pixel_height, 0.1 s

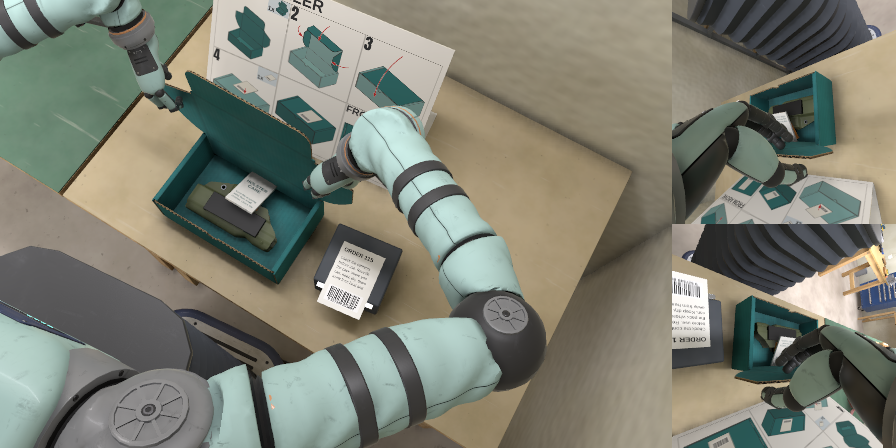R 9 846 354, 17 94 29, -95 24 -20, 29, tips 13 19 104, 17 60 105, 4 61 105. L -264 845 522, 18 94 29, -25 -24 94, 30, tips 12 -18 105, 18 -61 106, 4 -61 105. Camera 1050, 1 95 32, 100 -1 0

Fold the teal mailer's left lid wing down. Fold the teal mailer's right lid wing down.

R338187192500500500499t500499500i500500501m500500500 L170091194500500500499t500500500i500500500m500499500
